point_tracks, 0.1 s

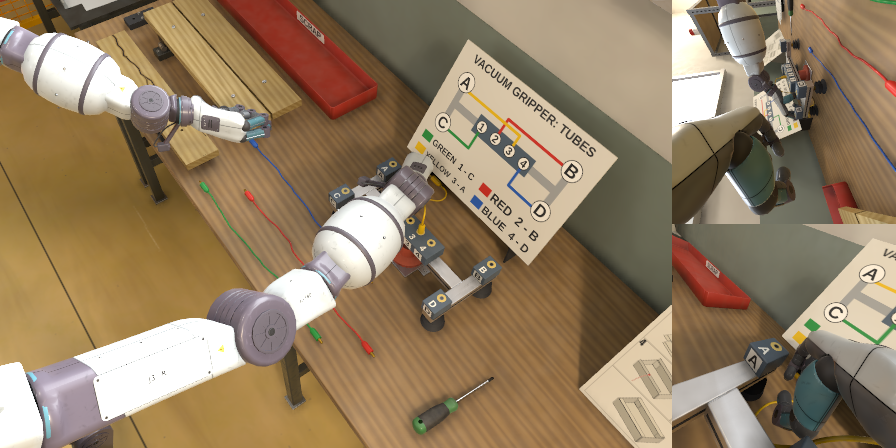R 180 -86 1493, 1 38 92, 43 -84 34, 9, tips 25 37 133, 26 79 135, 8 54 93. L -179 -251 1423, 58 -35 74, -79 -44 42, 9, tips 24 -37 133, 26 -79 136, 8 -54 92. Camera 1229, 0 -56 -83
0: (413.4, 165.0, 1.382)
1: (405.9, 192.9, 1.488)
2: (410.6, 183.1, 1.498)
3: (0.025, 0.037, 0.133)
4: (0.026, 0.079, 0.135)
5: (0.008, 0.054, 0.093)
10: (221.6, 127.2, 1.334)
11: (253.9, 113.2, 1.429)
12: (263.1, 117.7, 1.416)
13: (0.024, -0.037, 0.133)
14: (0.026, -0.079, 0.136)
15: (0.008, -0.054, 0.092)

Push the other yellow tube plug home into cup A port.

0: (414.0, 163.7, 1.380)
1: (406.5, 191.6, 1.486)
2: (411.1, 181.8, 1.496)
4: (0.026, 0.080, 0.135)
5: (0.009, 0.054, 0.094)
10: (221.9, 126.1, 1.332)
11: (254.2, 112.0, 1.427)
12: (263.5, 116.5, 1.414)
13: (0.023, -0.037, 0.133)
15: (0.008, -0.055, 0.092)
